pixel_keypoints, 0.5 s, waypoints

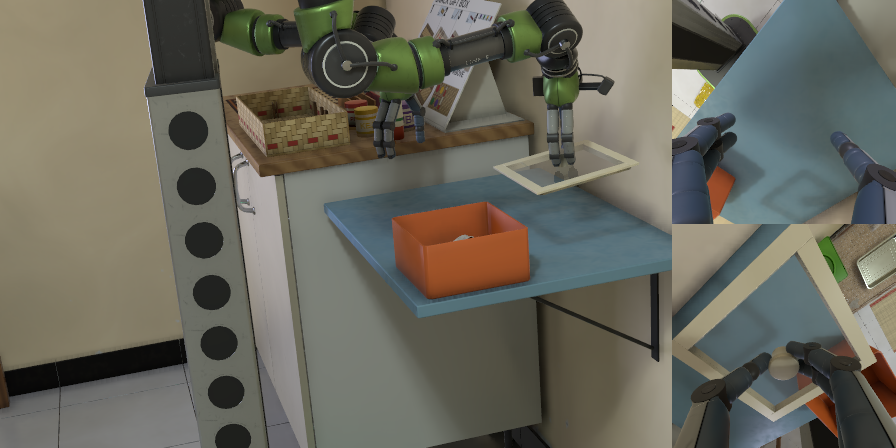R 385 -118 1750, 11 95 30, -32 32 -89, 19, tips 0 -21 145, 12 11 146, -12 19 147. L 131 -158 2019, 10 95 29, 60 -29 75, 104, tips 0 61 146, 12 -60 147, -12 -60 147. Base. Camera 611, -10 -95 -30

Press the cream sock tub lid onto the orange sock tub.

R661298463666403459664409468t500513495i500492496m500488497 L561286500584366501547389499t500501501i500501500m500499500 B500500500
